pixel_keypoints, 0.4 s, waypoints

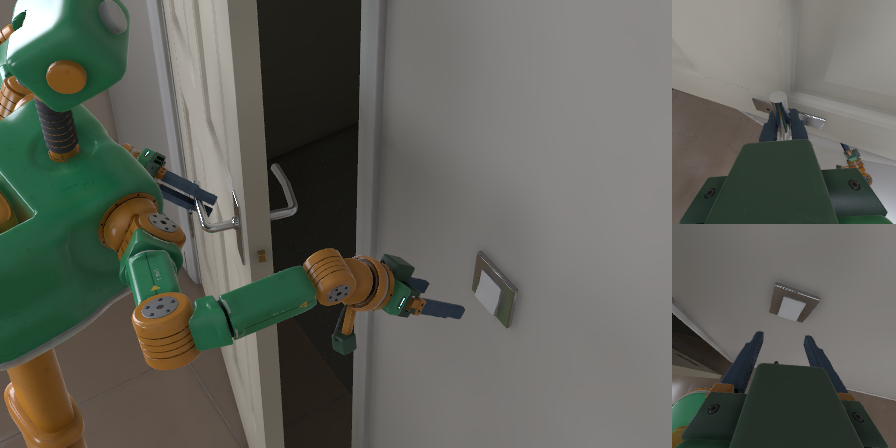R 138 101 1527, 64 16 75, 63 45 -64, 60. L -223 -34 1936, 90 43 3, 37 -73 -58, 16. Camera 2432, 0 -67 -74

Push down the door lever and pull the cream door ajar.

R546594499580589499620632499 L308423500376446494363493506
